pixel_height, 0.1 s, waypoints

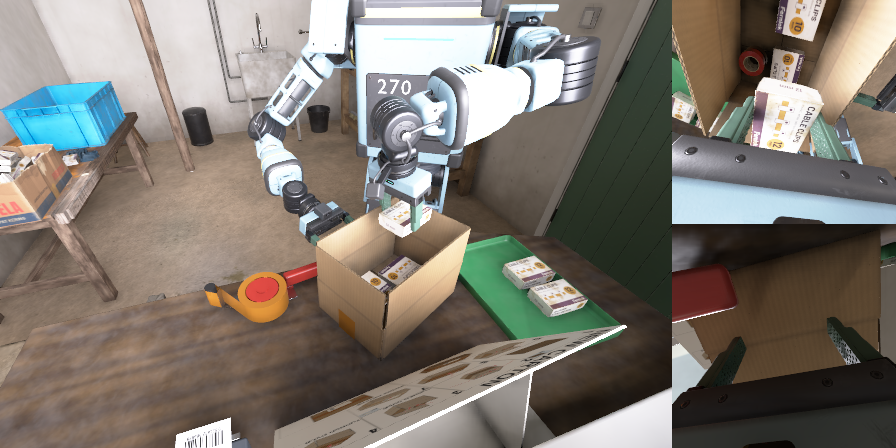R 17 494 591, 67 21 -72, 73 0 68, 100. L 126 375 531, 16 98 14, -67 0 75, 65. Base. Camera 586, -1 59 81, 100 2 0

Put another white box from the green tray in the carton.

R346242091 L398227181500500500490 B500500500
